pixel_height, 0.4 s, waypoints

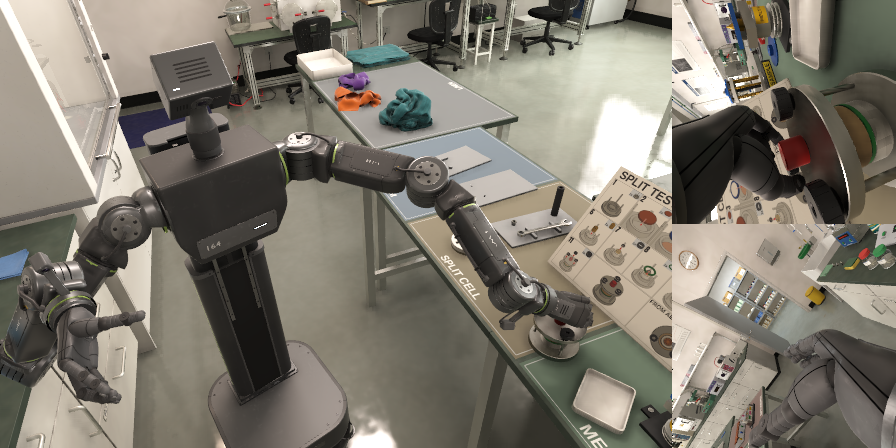R -312 443 346, 98 -5 -18, -16 27 -95, 81, tips 13 -10 103, 18 89 104, 3 90 105, -11 90 102, -24 88 86. L 459 764 641, 56 57 60, -73 0 68, 20, tips 13 -16 104, 13 -62 106, 5 -36 62, -8 -34 55, -18 -33 50. Base. Camera 852, -5 60 80, 100 8 0

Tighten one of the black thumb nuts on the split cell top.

R121351409500500500500 L575311088500500500492t500495500i500506500m500500499l500500500 B500500500
